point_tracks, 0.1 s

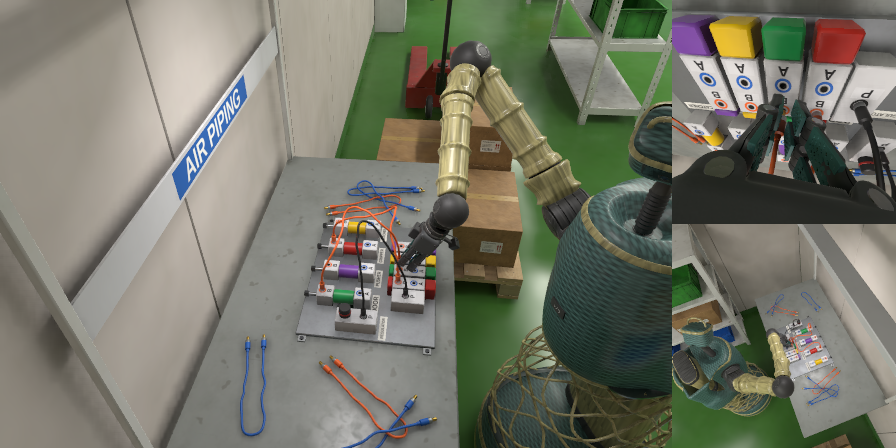R 206 104 1409, -35 59 73, -41 60 -69, 13. Base. Camera 1078, -4 -77 -64
0: (428.5, 235.4, 1.322)
1: (409.8, 256.1, 1.420)
2: (406.3, 263.7, 1.398)
base: (0.000, 0.000, 0.000)

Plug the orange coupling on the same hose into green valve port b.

0: (428.2, 237.6, 1.326)
1: (409.1, 259.7, 1.420)
2: (407.0, 264.3, 1.407)
